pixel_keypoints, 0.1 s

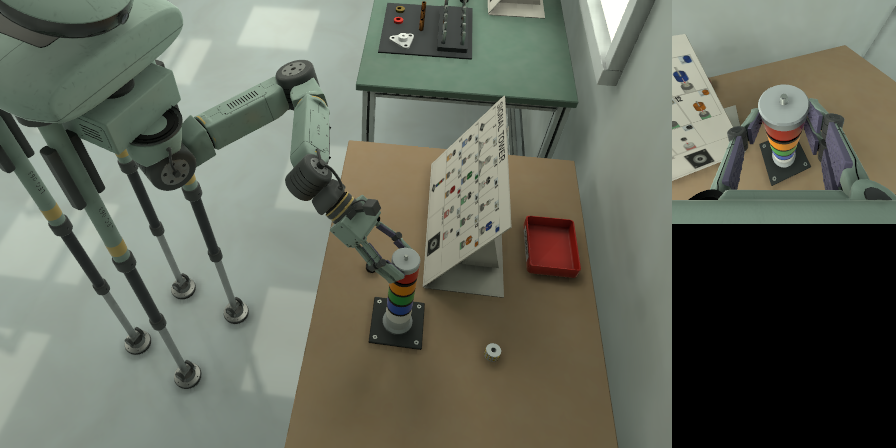R 126 75 1095, 73 67 14, -52 68 -52, 54. Base. Camera 1147, -2 -62 -78

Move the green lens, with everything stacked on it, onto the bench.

R519498504569540503554576506 B500500500
